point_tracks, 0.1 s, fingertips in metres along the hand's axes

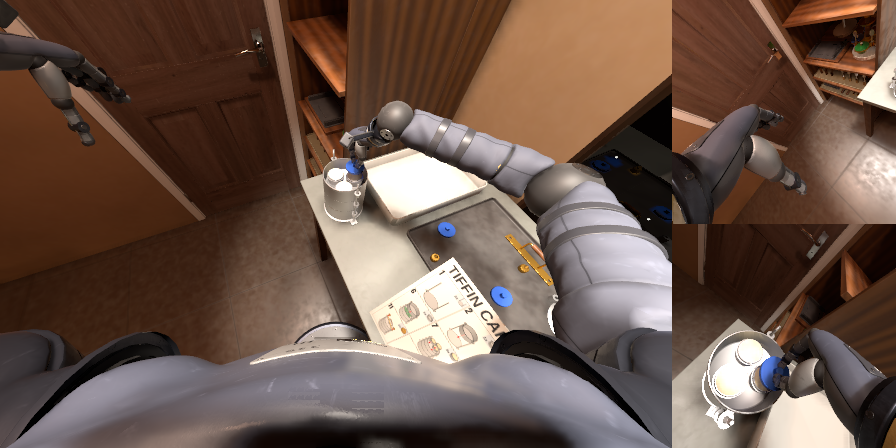R 59 -186 670, -1 51 86, -44 -77 45, 3, tips 16 34 124, 16 57 126, 6 45 63, -10 43 56, -22 42 51. L -403 -189 390, 0 51 86, 1 86 -51, 96, tips 15 12 123, 21 -106 124, 4 -106 125, -13 -107 122, -28 -104 102. Base. Camera 1484, 0 -51 -86
0: (358.8, 125.3, 0.567)
1: (356.7, 163.2, 0.665)
2: (353.0, 158.3, 0.675)
3 thumb: (0.016, 0.034, 0.124)
4 index: (0.016, 0.057, 0.126)
5 middle: (0.006, 0.045, 0.063)
6 ring: (-0.010, 0.043, 0.056)
7 little: (-0.022, 0.042, 0.051)
10: (20.5, 28.2, 0.287)
11: (85.2, 136.9, 0.361)
12: (119.9, 95.6, 0.420)
13 thumb: (0.015, 0.012, 0.123)
14 index: (0.021, -0.106, 0.124)
15 middle: (0.004, -0.106, 0.125)
16 ring: (-0.013, -0.107, 0.122)
17 little: (-0.028, -0.104, 0.102)
base: (0.000, 0.000, 0.000)

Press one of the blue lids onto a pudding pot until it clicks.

0: (359.0, 125.3, 0.566)
1: (356.6, 162.9, 0.665)
2: (353.4, 158.6, 0.674)
3 thumb: (0.017, 0.045, 0.121)
4 index: (0.018, 0.045, 0.122)
5 middle: (0.006, 0.045, 0.062)
6 ring: (-0.010, 0.042, 0.056)
7 little: (-0.021, 0.041, 0.052)
10: (20.5, 28.2, 0.287)
11: (85.2, 136.9, 0.361)
12: (119.8, 95.6, 0.420)
